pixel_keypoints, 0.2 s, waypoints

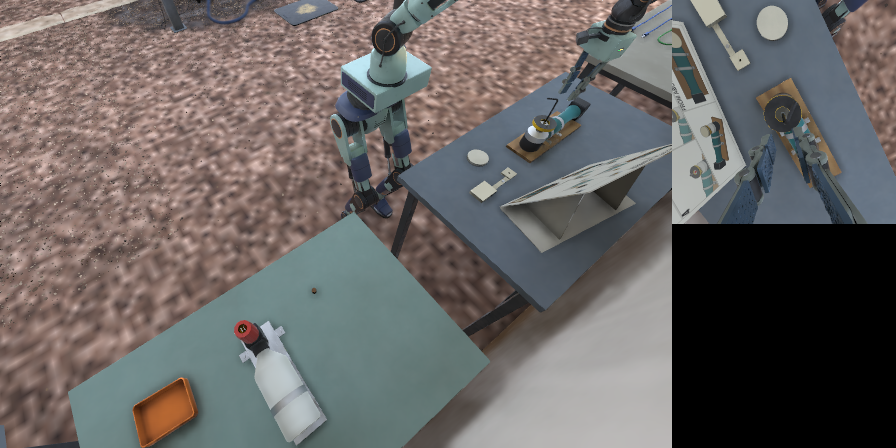R 744 -425 958, 1 51 86, -37 -79 48, 26. Base. Camera 1690, -2 -52 -86

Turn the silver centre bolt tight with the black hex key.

R757242503738303506722294499 B500500500
